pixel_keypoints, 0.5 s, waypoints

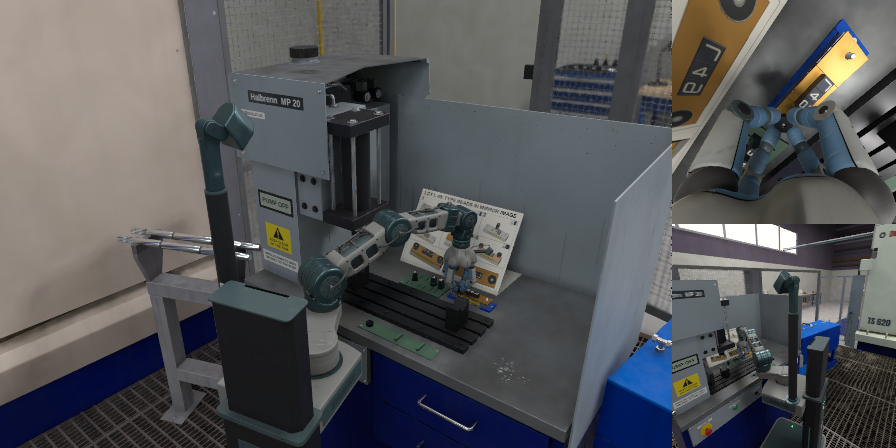R 428 217 1893, 3 91 41, -72 31 -62, 19, tips 0 -19 156, 18 0 156, 0 19 157, -20 0 157. Base. Camera 1034, -4 -91 -42

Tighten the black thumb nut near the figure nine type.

R622539496621580502621590491t500498500i504500501m500503500r497500500 B500500500
